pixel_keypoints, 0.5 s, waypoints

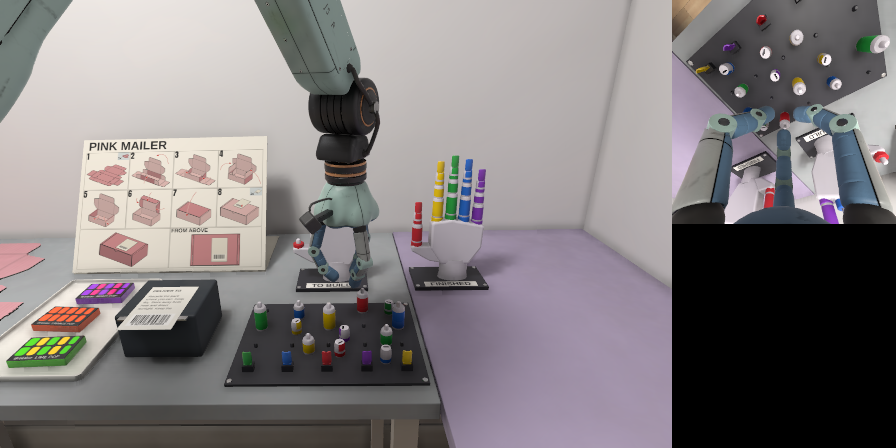R 18 76 627, 3 93 37, -46 -31 83, 26, tips 0 -21 147, 18 11 146, -18 10 146. Base. Camera 400, -3 -93 -36

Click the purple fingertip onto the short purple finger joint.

R505535474515654470500628479t500500500i500500500m500500500 B500500500
